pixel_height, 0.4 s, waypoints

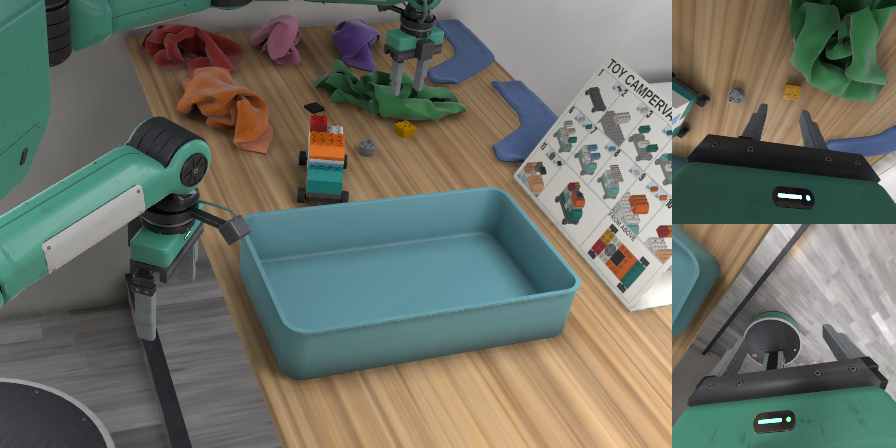R -128 799 948, 0 100 0, -28 0 -96, 110. L 236 910 1803, -1 100 -2, 83 2 55, 48. Base. Camera 1025, 6 57 82, 99 -10 0

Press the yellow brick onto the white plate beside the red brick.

R167299226500500500500 L407110053502495499500 B500500500
